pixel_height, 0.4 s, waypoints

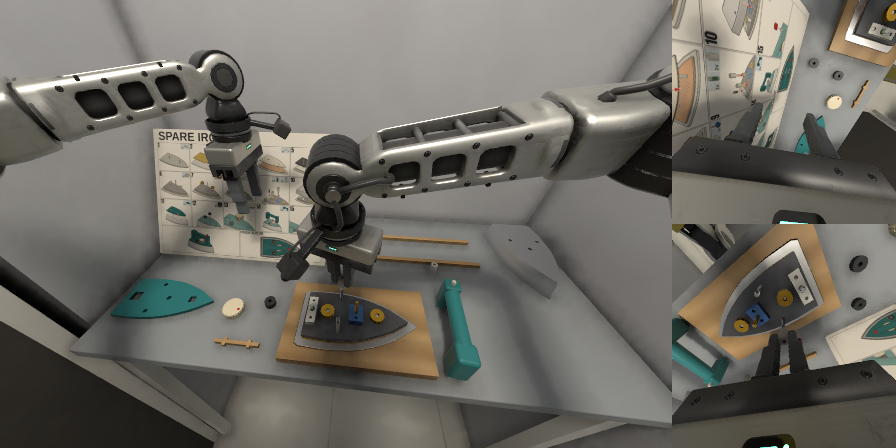R 11 309 249, 6 99 12, -91 0 42, 13. L -175 239 391, 0 100 0, -9 0 -100, 58. Base. Camera 411, 0 61 79, 100 0 0

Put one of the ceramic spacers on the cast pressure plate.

R341278097500500500497 L249198172 B500500500
